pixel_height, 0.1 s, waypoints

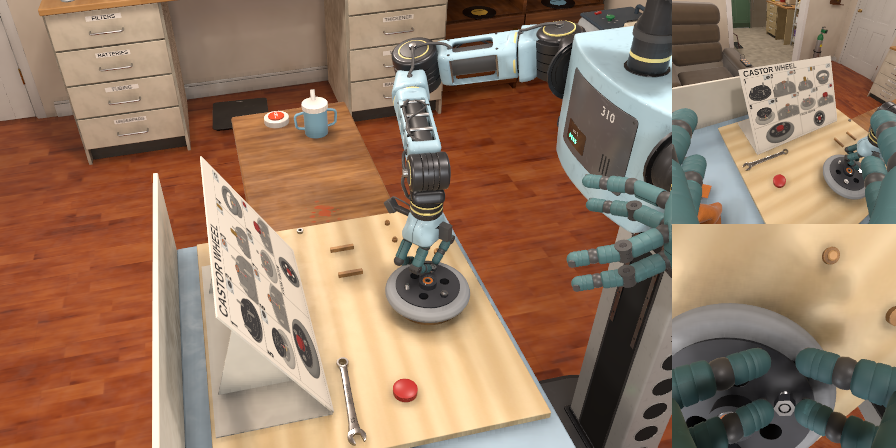R 130 883 983, 0 100 0, 65 0 76, 13, tips 19 -15 109, 19 14 109, -19 14 109, -19 -14 109. L 267 496 606, -88 28 38, 37 -11 92, 112, tips 19 66 131, 19 -66 131, -19 -66 131, -19 66 131. Base. Camera 942, -3 62 79, 100 4 0

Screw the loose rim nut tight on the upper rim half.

R423266057500503500490t500505500i500495500m500495500r500505500 L588229445500500500500 B500500501
